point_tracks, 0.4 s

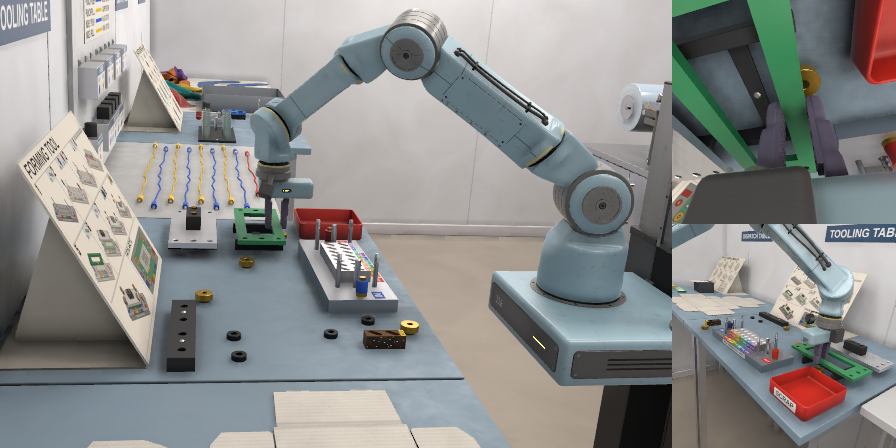R -128 -4 1582, -6 96 27, 99 2 17, 18. Base. Camera 480, 7 -96 -27
0: (273.0, 161.4, 1.550)
1: (260.8, 220.8, 1.579)
2: (279.9, 221.1, 1.585)
base: (0.000, 0.000, 0.000)

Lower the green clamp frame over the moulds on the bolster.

0: (290.9, 137.2, 1.497)
1: (282.5, 199.2, 1.528)
2: (293.1, 199.5, 1.532)
